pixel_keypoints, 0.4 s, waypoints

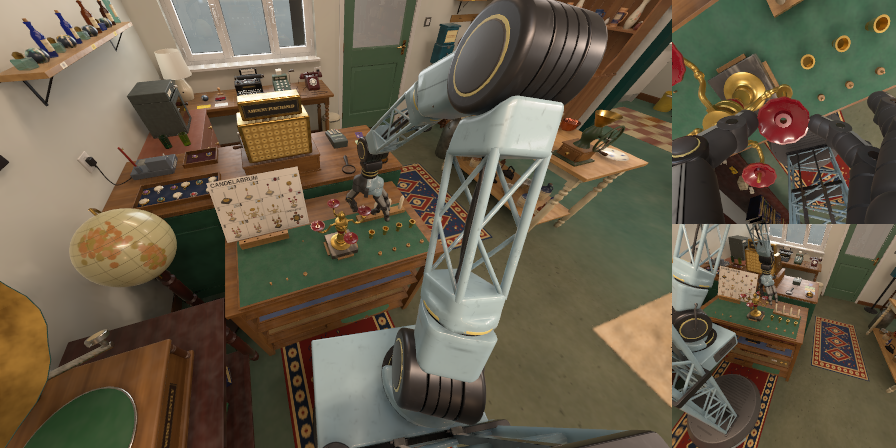R 119 -62 932, 0 66 75, 98 15 -14, 52, tips 0 -39 176, 30 94 176, 0 36 178, -30 95 176. Base. Head -8 49. Camera 910, 0 -66 -75

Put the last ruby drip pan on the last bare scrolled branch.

R530443503521474501534477504t500510498i500500500m500486496r500500500 E499500
